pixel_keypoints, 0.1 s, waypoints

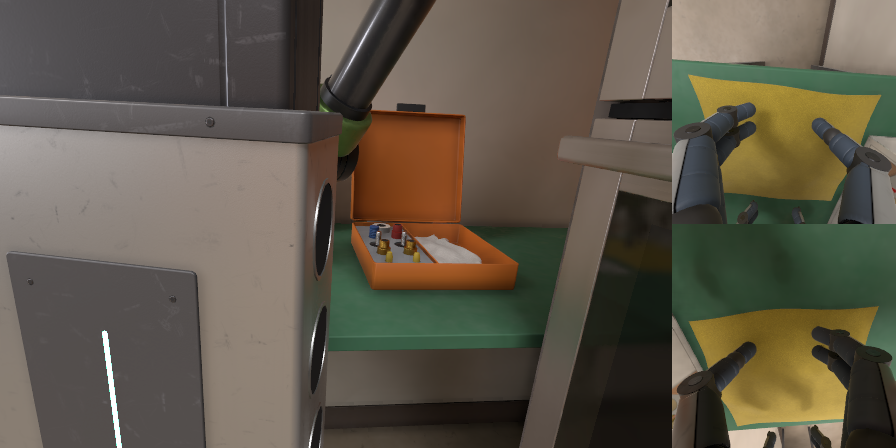R -281 18 961, -5 96 26, 9 26 -96, 61, tips 0 -40 145, 12 38 147, -12 39 147. L -470 13 943, -5 96 26, -8 -26 96, 62, tips 0 40 145, 12 -39 146, -12 -39 147. Base. Camera 343, 5 -96 -27

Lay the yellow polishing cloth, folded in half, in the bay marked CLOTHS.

R385453507390517511383532504t500500500i500500500m500500500 L304449508314514511300530504t500500500i500499500m500500500 B500501500
